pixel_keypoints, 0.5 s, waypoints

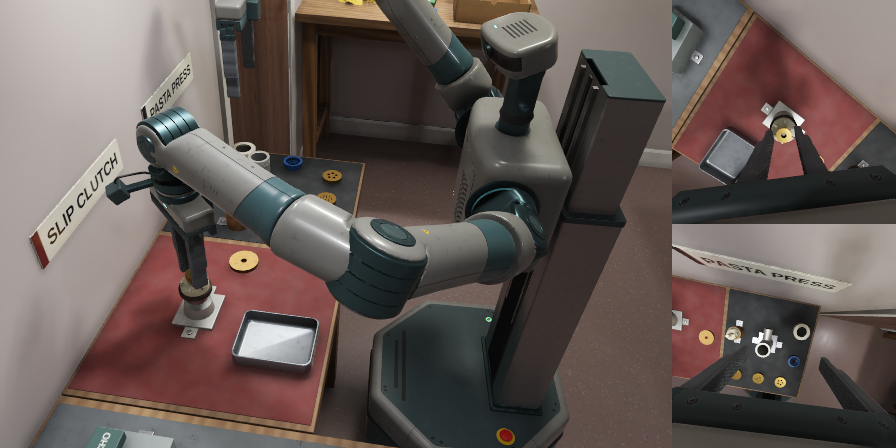R -195 -305 1169, -3 77 64, 10 -63 77, 128. L -238 79 944, -4 76 65, -61 -53 59, 37. Base. Camera 770, 4 -77 -64

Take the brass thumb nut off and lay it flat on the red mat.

R401192500397303500413256500 L347488501369556503344586499 B500500500
